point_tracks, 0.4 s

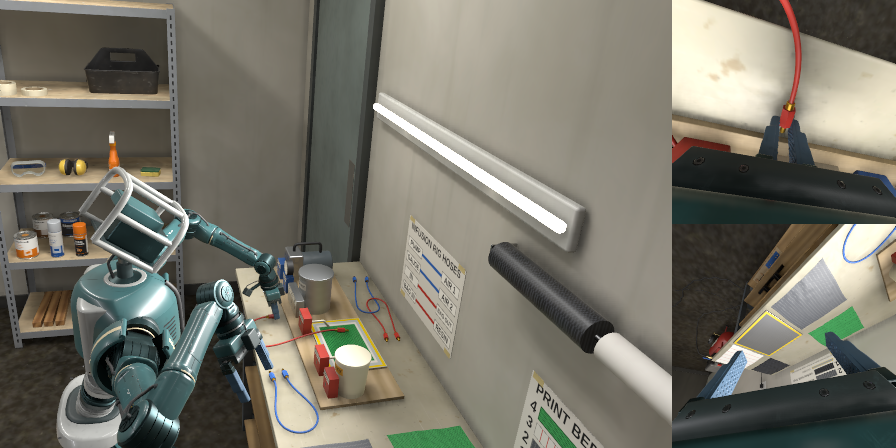R -174 339 1256, 38 90 21, 31 -34 89, 110. L -215 323 2069, 13 89 44, -30 -39 87, 14. Base. Camera 1137, 7 -92 -39
0: (231.8, 331.4, 1.230)
1: (241.6, 397.0, 1.198)
2: (267.4, 362.1, 1.314)
10: (268.8, 285.1, 2.016)
11: (274.0, 310.8, 2.084)
12: (275.9, 315.7, 2.055)
base: (0.000, 0.000, 0.000)

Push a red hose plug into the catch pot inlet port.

0: (231.8, 331.5, 1.230)
1: (241.6, 397.1, 1.198)
2: (267.4, 362.2, 1.314)
10: (268.0, 287.1, 2.018)
11: (273.6, 313.7, 2.079)
12: (274.8, 316.6, 2.062)
